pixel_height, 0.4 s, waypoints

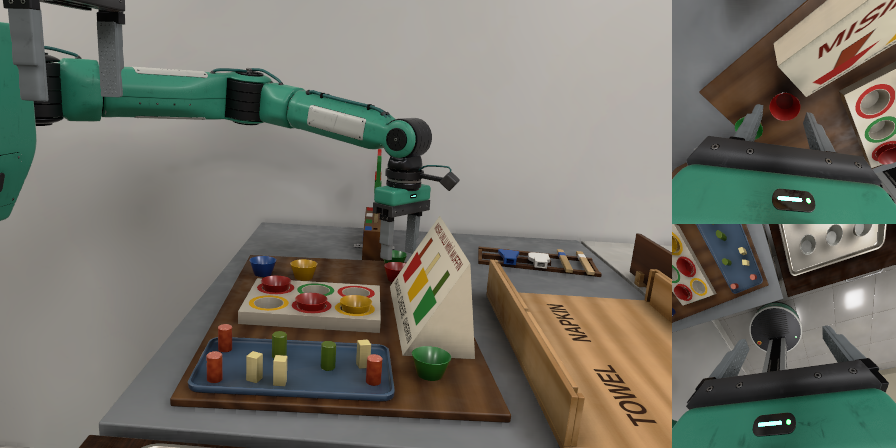R -246 20 566, 0 100 0, -18 0 -98, 110. L 131 314 1042, -1 100 -1, -71 -1 -70, 61. Base. Camera 386, 1 25 97, 100 -4 0

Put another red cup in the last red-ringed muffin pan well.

R076085366 L397263044501500500494 B500500500
